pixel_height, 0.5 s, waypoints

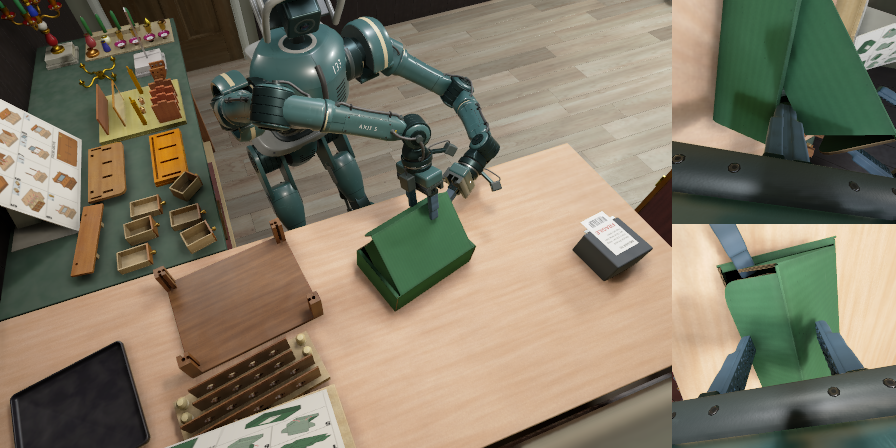R 175 803 604, 18 94 -27, 53 -33 -78, 66. L 234 880 651, -60 45 -66, -39 -89 -25, 0. Base. Camera 968, -4 82 57, 100 5 0

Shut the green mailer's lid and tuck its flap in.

R425215147494500496484 L438212078502500499500 B500500500
